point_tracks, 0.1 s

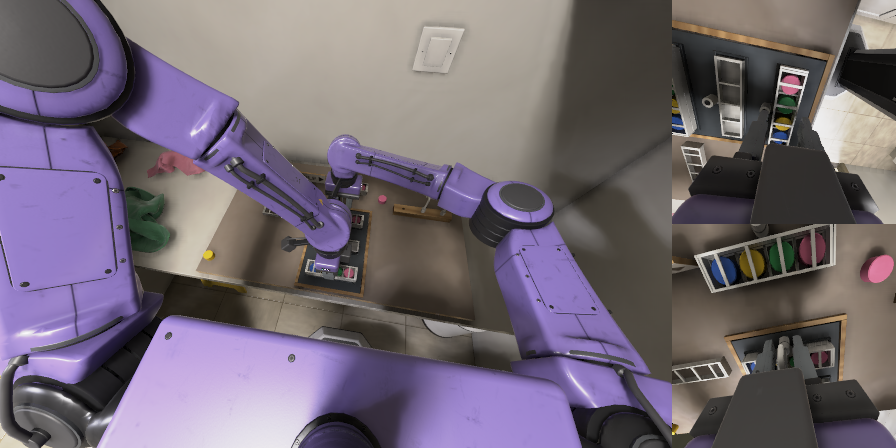R 21 -56 698, 0 52 86, 98 16 -9, 26. L -13 108 580, 0 51 86, -17 85 -50, 44. Base. Head 9 59. Camera 627, 0 -52 -86
0: (342.9, 178.7, 0.595)
1: (334.5, 204.1, 0.700)
2: (349.1, 206.3, 0.696)
10: (329.2, 245.0, 0.477)
11: (327.9, 276.7, 0.564)
12: (332.3, 253.5, 0.597)
base: (0.000, 0.000, 0.000)
head: (0.151, 1.030)

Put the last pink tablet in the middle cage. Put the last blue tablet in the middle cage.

0: (343.1, 176.4, 0.588)
1: (334.5, 202.3, 0.692)
2: (349.3, 204.5, 0.688)
10: (329.2, 244.9, 0.478)
11: (327.9, 276.7, 0.564)
12: (332.4, 253.5, 0.597)
head: (0.152, 1.029)
